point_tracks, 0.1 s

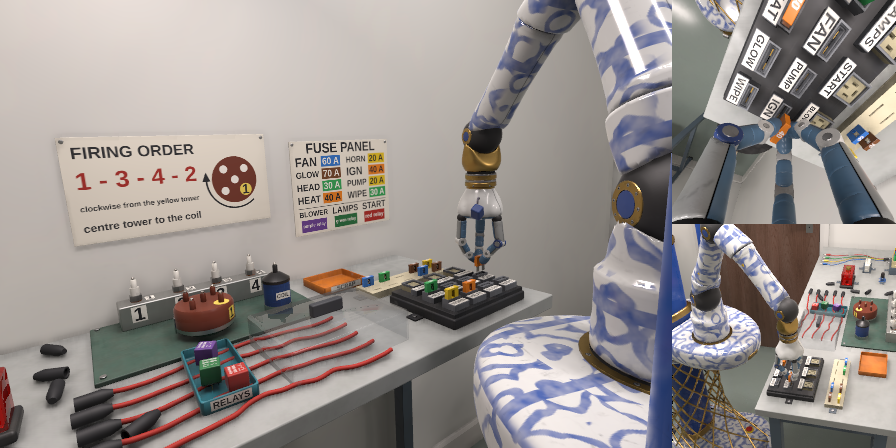R 301 70 803, 5 97 22, -60 -14 79, 0, tips 0 -11 144, 2 5 144, -7 4 143. Base. Camera 304, -6 -98 -17
0: (478.9, 200.3, 0.777)
1: (481.6, 257.3, 0.795)
2: (473.1, 255.3, 0.811)
3: (0.000, -0.011, 0.144)
4: (0.002, 0.005, 0.144)
5: (-0.007, 0.004, 0.143)
base: (0.000, 0.000, 0.000)

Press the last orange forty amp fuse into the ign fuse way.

0: (479.6, 201.8, 0.777)
1: (492.7, 261.4, 0.778)
2: (462.1, 254.4, 0.829)
3: (0.000, 0.023, 0.117)
4: (-0.035, -0.020, 0.097)
5: (0.030, -0.018, 0.101)
